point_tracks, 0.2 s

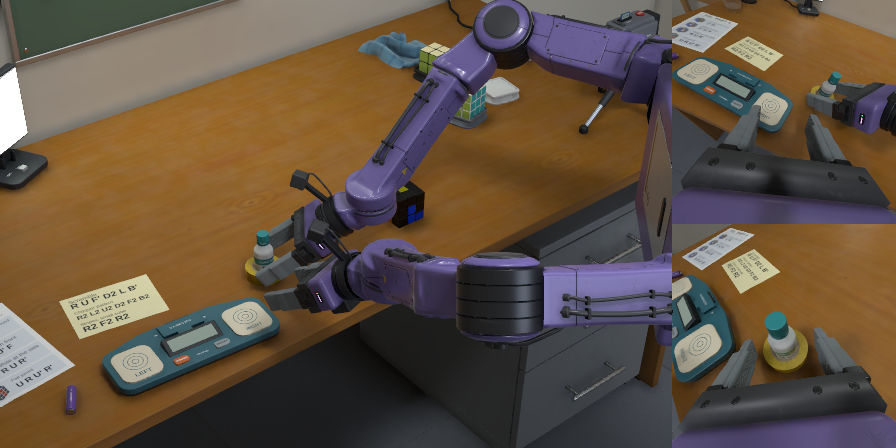R -114 59 1838, -81 49 31, -3 -58 82, 80. L -69 96 1676, -69 15 71, 58 -47 66, 63. Camera 1134, 0 -82 -57
0: (324.9, 222.8, 1.801)
1: (265.3, 277.6, 1.798)
2: (266.3, 241.0, 1.879)
10: (344.4, 277.9, 1.591)
11: (305.3, 273.4, 1.703)
12: (271.5, 301.7, 1.648)

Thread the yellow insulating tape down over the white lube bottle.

0: (337.3, 199.4, 1.775)
1: (276.9, 254.9, 1.772)
2: (277.5, 218.7, 1.854)
10: (344.7, 277.9, 1.590)
11: (305.6, 273.4, 1.703)
12: (271.7, 301.7, 1.648)
